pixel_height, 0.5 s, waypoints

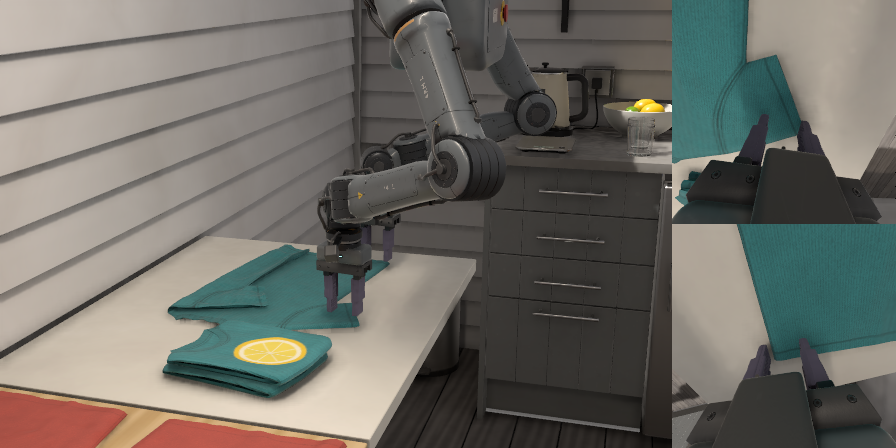R 88 614 1984, 0 100 0, -89 0 45, 43. L 12 615 1647, 1 100 0, 90 -1 -44, 43. Base. Camera 647, 0 26 96, 100 1 0

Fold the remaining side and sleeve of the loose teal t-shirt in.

R376260014 L345314014500500501500 B500500500
